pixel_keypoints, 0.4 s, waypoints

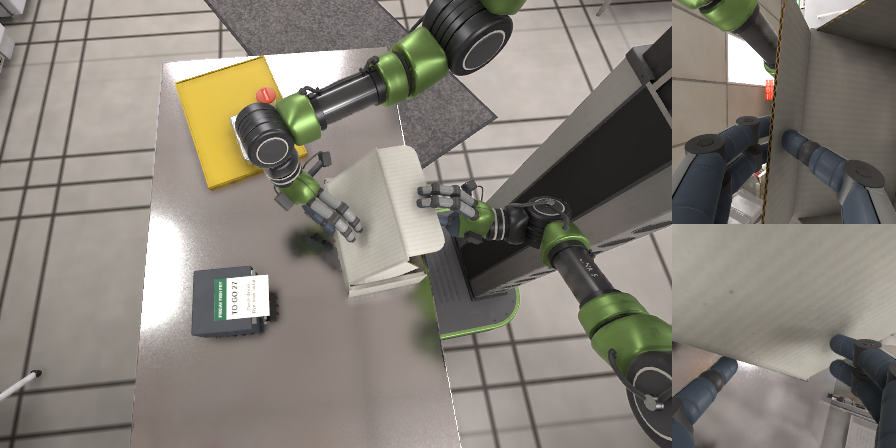R 8 9 702, 66 66 37, 45 5 -89, 77, tips 0 -48 146, 12 46 146, -12 46 146. L 149 -40 638, -88 -29 -38, -48 39 79, 0, tips 0 6 143, 12 -10 146, -12 -6 146. Base. Camera 764, 1 -35 -94

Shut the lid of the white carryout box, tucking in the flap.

R459442502493503498515508505t500502500i500501500m500500500 L631498512574476530579469529t500495498i500507497m500506498 B500500500
